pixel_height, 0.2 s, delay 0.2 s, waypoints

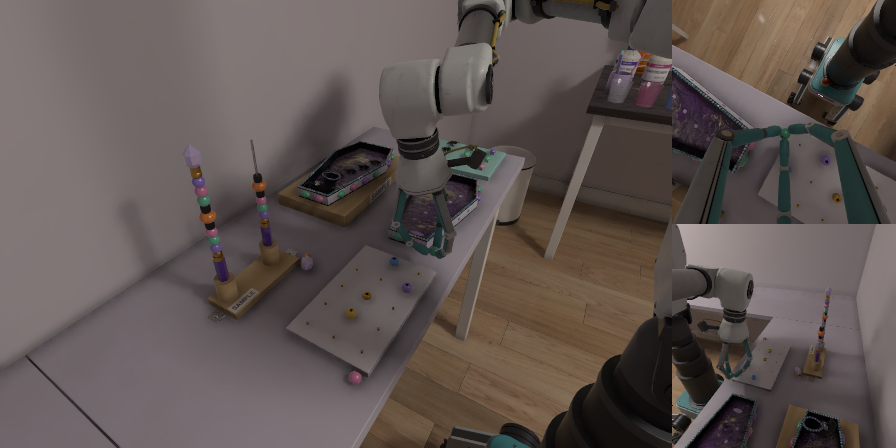R 164 438 547, 23 97 6, -57 19 -80, 13, tips 0 -11 199, 12 7 200, -12 8 200. Camera 492, -2 57 82, 100 3 0

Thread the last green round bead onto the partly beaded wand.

R420252054523534509487t500503499i494498498m505498499
